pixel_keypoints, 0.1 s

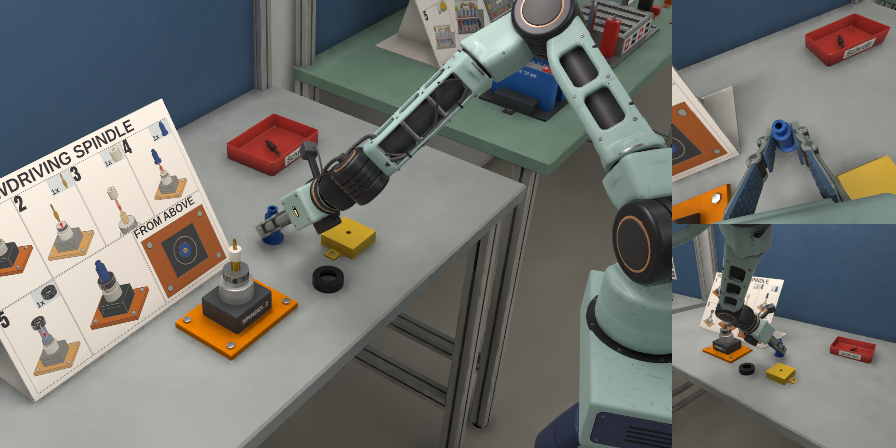R -109 0 1587, -52 26 81, 71 -39 58, 26. Camera 977, 3 -81 -59

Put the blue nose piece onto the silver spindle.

R471456492434489497441482488
